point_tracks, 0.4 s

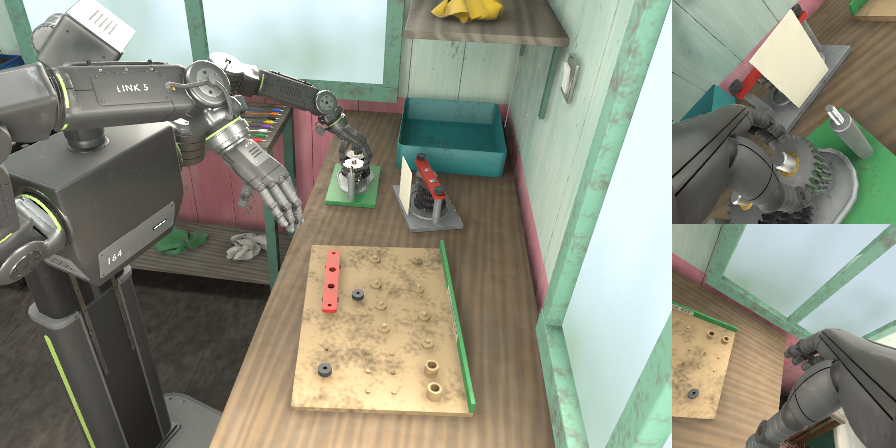R -101 -21 840, -1 82 57, 89 27 -37, 81, tips 13 -10 103, 18 89 104, 3 90 105, -11 90 102, -24 88 86. L 53 -179 1619, 0 82 57, -99 -9 12, 49, tips 13 -8 105, 21 -69 105, 6 -69 105, -9 -36 47, -18 -35 43. Base. Camera 883, 0 -82 -57
0: (263.5, 138.3, 0.772)
1: (241.7, 201.0, 0.859)
2: (297.1, 218.2, 0.822)
3: (0.013, -0.010, 0.103)
4: (0.018, 0.089, 0.104)
5: (0.003, 0.090, 0.105)
6: (-0.011, 0.090, 0.102)
7: (-0.024, 0.088, 0.086)
10: (354.1, 124.9, 1.550)
11: (341.5, 161.5, 1.623)
12: (364.8, 163.2, 1.615)
13: (0.013, -0.008, 0.105)
14: (0.021, -0.069, 0.105)
15: (0.006, -0.069, 0.105)
16: (-0.009, -0.036, 0.047)
17: (-0.018, -0.035, 0.043)
base: (0.000, 0.000, 0.000)

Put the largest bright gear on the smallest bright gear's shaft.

0: (263.4, 138.2, 0.772)
1: (241.7, 201.0, 0.859)
2: (297.0, 218.1, 0.822)
10: (354.2, 123.7, 1.548)
11: (341.0, 160.4, 1.621)
12: (365.6, 162.2, 1.612)
13: (0.013, -0.005, 0.105)
14: (0.021, -0.072, 0.105)
15: (0.005, -0.072, 0.105)
17: (-0.018, -0.034, 0.043)
